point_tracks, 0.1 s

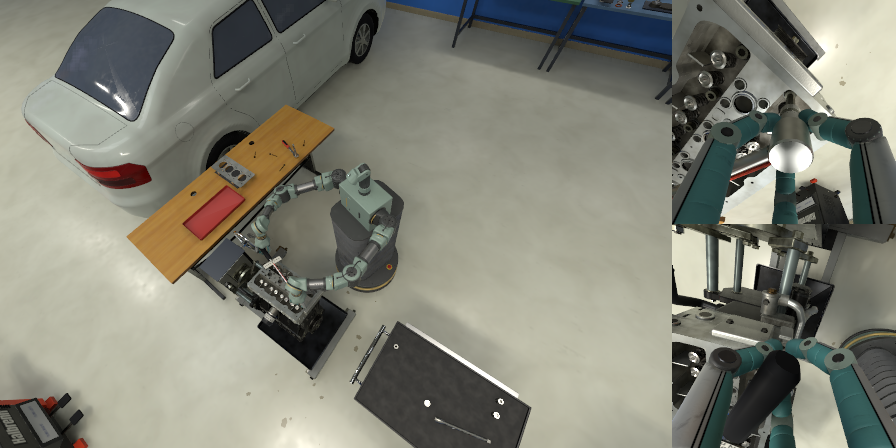R -447 175 1750, -7 67 74, 78 -42 46, 4, tips 0 -10 147, 9 5 147, -9 2 146. L -200 432 1549, 0 58 82, 61 65 -46, 14, tips 0 24 146, 11 -4 146, -9 -3 145. Base. Camera 2515, -9 -49 -87
0: (261.2, 238.9, 1.661)
1: (261.7, 251.8, 1.745)
2: (265.2, 250.0, 1.756)
3: (0.000, -0.010, 0.147)
4: (0.009, 0.005, 0.147)
5: (-0.009, 0.002, 0.146)
10: (296.4, 293.0, 1.451)
11: (300.6, 303.5, 1.541)
12: (297.2, 298.6, 1.557)
13: (0.000, 0.024, 0.146)
14: (0.011, -0.004, 0.146)
15: (-0.009, -0.003, 0.145)
base: (0.000, 0.000, 0.000)

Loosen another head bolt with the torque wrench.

0: (261.1, 238.6, 1.660)
1: (262.0, 251.5, 1.744)
2: (264.9, 250.0, 1.753)
3: (0.000, -0.005, 0.144)
4: (0.008, 0.005, 0.147)
5: (-0.009, 0.000, 0.146)
10: (296.3, 293.0, 1.452)
11: (301.0, 304.4, 1.539)
12: (296.4, 297.8, 1.561)
13: (0.000, -0.011, 0.124)
14: (-0.015, 0.020, 0.120)
15: (0.019, 0.020, 0.116)
base: (0.000, 0.000, 0.001)
